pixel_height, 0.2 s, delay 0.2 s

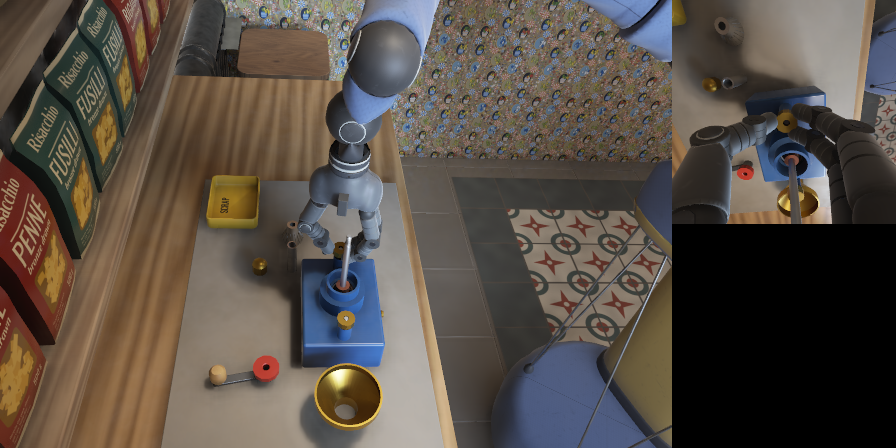R 55 708 629, 0 100 -1, 99 0 -13, 14, tips 0 -19 174, 15 18 177, -15 16 176. Camera 843, 5 72 69, 100 -7 0

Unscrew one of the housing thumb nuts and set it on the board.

R339246135501406501487t500535480i500471487m500474488
